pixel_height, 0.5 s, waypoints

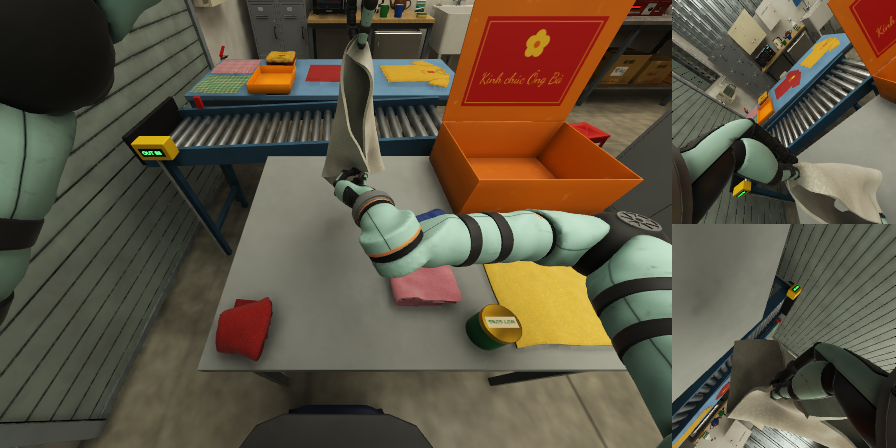R 50 290 361, 37 21 91, -93 0 38, 0, tips 11 35 106, 19 41 105, 3 44 107. L 36 76 412, -1 100 6, 17 6 -98, 0, tips 11 -29 105, 18 -41 105, 3 -43 106. Base. Head 0 36. Camera 474, 0 77 64, 100 0 0

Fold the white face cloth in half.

R360176187498497495500t508544473i496474484m502483490 L356036397500500500499t508457473i496527483m503516490 B500500500
